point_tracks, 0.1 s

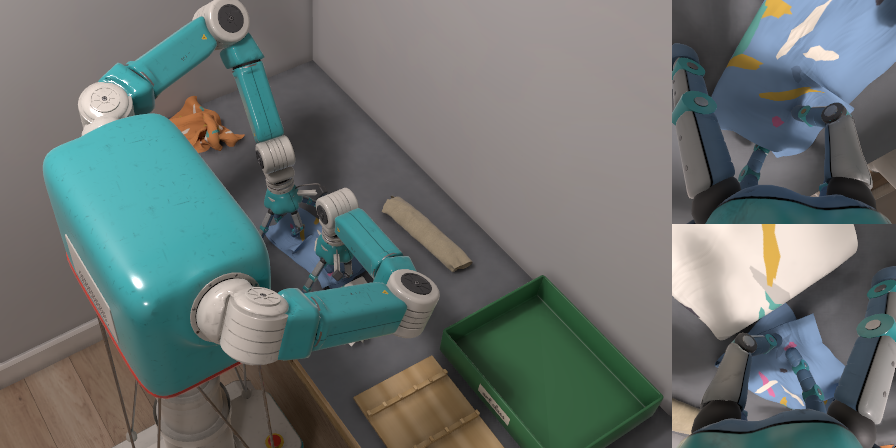R -4 105 1848, -4 64 77, -73 -54 41, 11, tips 0 -12 123, 96 0 108, 0 12 123, -96 0 109. L -109 11 1926, 9 74 67, 66 46 -60, 26, tips 0 20 121, 95 0 110, 0 -19 121, -93 0 111. Base. Camera 1484, 2 -65 -76
0: (335.0, 236.8, 1.756)
1: (338.2, 275.0, 1.842)
2: (327.9, 267.2, 1.854)
3: (0.000, -0.012, 0.123)
4: (0.096, 0.000, 0.108)
5: (0.000, 0.012, 0.123)
6: (-0.096, 0.000, 0.109)
10: (280.3, 187.5, 1.846)
11: (293.6, 232.5, 1.913)
12: (280.9, 223.1, 1.940)
13: (0.000, 0.020, 0.121)
14: (0.095, 0.000, 0.110)
15: (0.000, -0.019, 0.121)
16: (-0.093, 0.000, 0.111)
base: (0.000, 0.000, 0.000)

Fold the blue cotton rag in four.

0: (335.7, 237.9, 1.757)
1: (340.2, 277.1, 1.841)
2: (327.4, 267.4, 1.857)
3: (0.000, -0.019, 0.126)
4: (0.095, 0.000, 0.109)
5: (0.000, 0.012, 0.122)
6: (-0.097, 0.000, 0.109)
10: (282.4, 190.0, 1.843)
11: (293.4, 233.3, 1.916)
12: (281.6, 223.7, 1.940)
13: (0.000, 0.017, 0.121)
14: (0.093, 0.000, 0.112)
15: (0.000, -0.015, 0.120)
16: (-0.094, 0.000, 0.110)
